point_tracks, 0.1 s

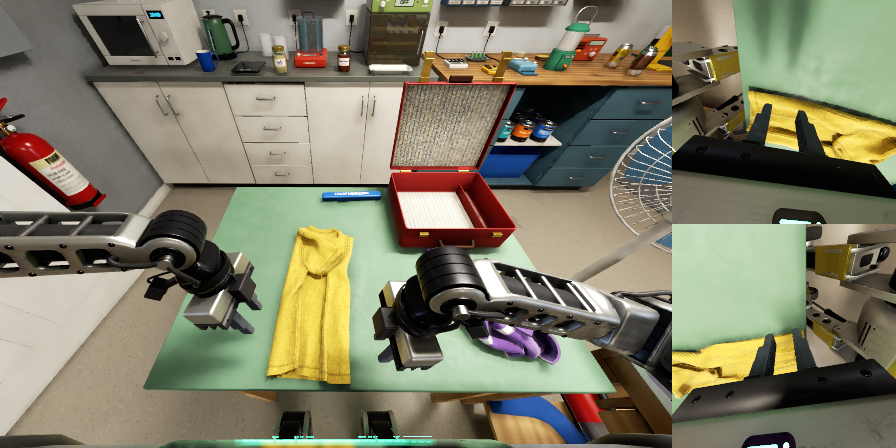R 83 213 391, -21 72 66, 8 69 -72, 24. L -159 173 419, 21 73 65, 8 -67 73, 34. Base. Head 0 49. Camera 525, 0 -66 -75
0: (412.7, 314.1, 0.312)
1: (379.5, 331.6, 0.407)
2: (385.5, 359.1, 0.375)
10: (213.9, 278.9, 0.341)
11: (254.8, 302.0, 0.439)
12: (244.3, 330.2, 0.399)
base: (0.000, 0.000, 0.000)
head: (-0.001, 0.849)

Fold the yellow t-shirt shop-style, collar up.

0: (404.1, 319.8, 0.308)
1: (371.8, 332.0, 0.409)
2: (378.9, 367.8, 0.369)
10: (217.1, 287.7, 0.335)
11: (258.2, 308.1, 0.434)
12: (247.2, 338.8, 0.393)
